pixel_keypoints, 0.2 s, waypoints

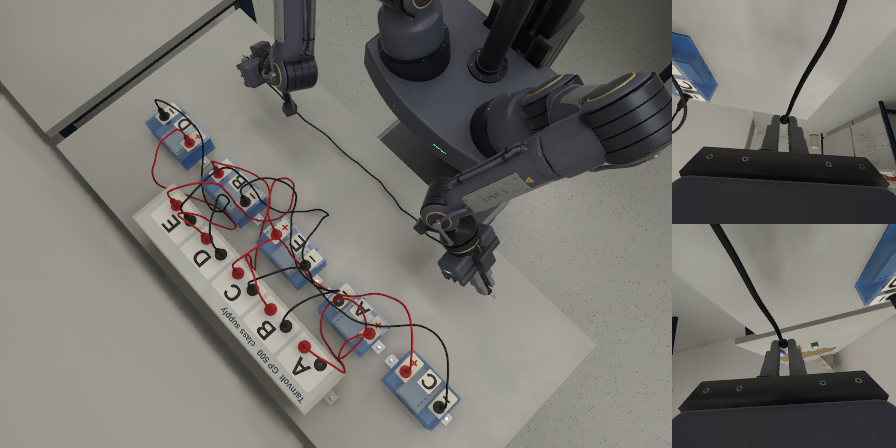R -186 -355 1160, -49 -33 80, -81 52 -28, 11. L 284 116 1017, 46 67 58, 66 -70 27, 11. Base. Camera 1131, 0 -29 -96

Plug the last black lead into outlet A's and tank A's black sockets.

R422273451408270460399275462 L621552440637601458631613461 B500500500
